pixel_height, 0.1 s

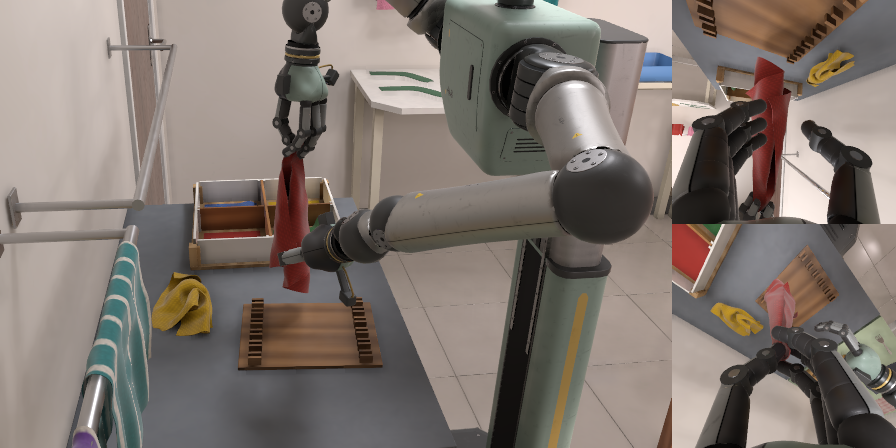R -58 435 1192, -5 100 -8, 82 0 -57, 0, tips 0 -7 145, 23 -4 145, 0 11 149, -23 -4 144. L -37 589 1077, -40 54 74, -88 -1 -47, 39, tips 0 29 145, 23 -28 147, 0 -28 147, -23 -28 147. Base. Camera 800, 1 44 90, 100 -3 0

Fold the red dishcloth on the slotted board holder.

R296146365500511500500t500510495i500500500m500488496r500500500 L304253210502496500499t500499500i500501500m500500500r500500500 B500500500
